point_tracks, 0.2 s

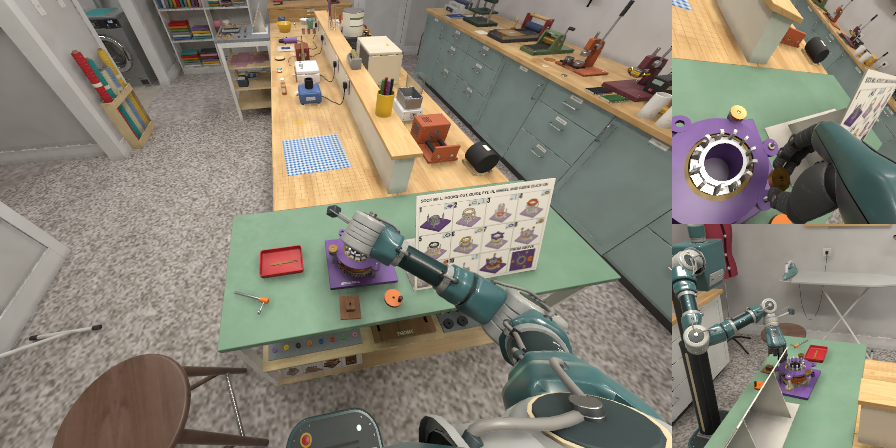R 116 75 705, 1 63 77, 69 -56 46, 19, tips 15 28 124, 24 62 125, 7 63 125, -10 43 56, -22 42 51. Base. Head -10 50. Camera 729, 0 -64 -77
0: (382.0, 222.4, 0.613)
1: (371.8, 253.6, 0.696)
2: (380.3, 245.1, 0.714)
3: (0.015, 0.028, 0.124)
4: (0.024, 0.062, 0.125)
5: (0.007, 0.063, 0.125)
6: (-0.010, 0.043, 0.056)
7: (-0.022, 0.042, 0.051)
base: (0.000, 0.000, 0.000)
head: (-0.176, 0.873)

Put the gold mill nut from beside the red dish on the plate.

0: (381.9, 227.9, 0.627)
1: (373.4, 256.3, 0.714)
2: (378.6, 251.2, 0.725)
3: (0.016, 0.044, 0.120)
4: (0.023, 0.058, 0.123)
5: (0.006, 0.055, 0.122)
head: (-0.175, 0.873)
